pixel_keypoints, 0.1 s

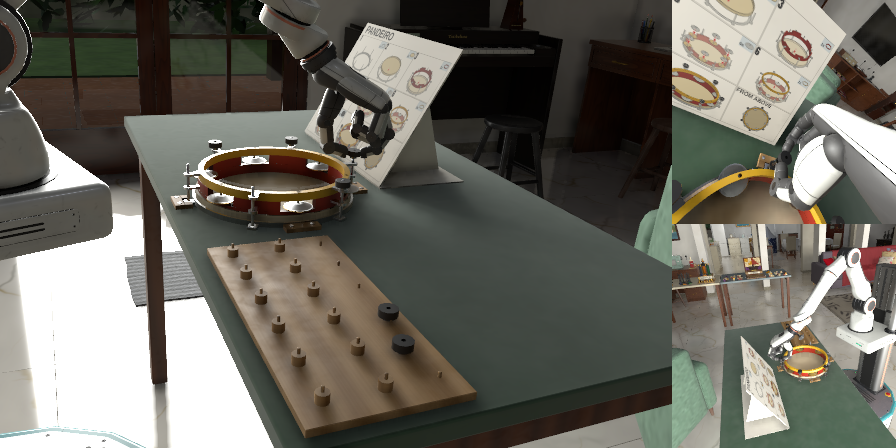R 34 -122 1252, -7 92 38, 98 0 18, 10, tips 25 44 155, 25 86 157, 9 64 90, -15 61 81, -31 59 73. Base. Camera 426, 6 -92 -38

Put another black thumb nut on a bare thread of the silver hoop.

R522310501511405502522406501t500505498i500496498m500500499r500500500l501500500 B500500500
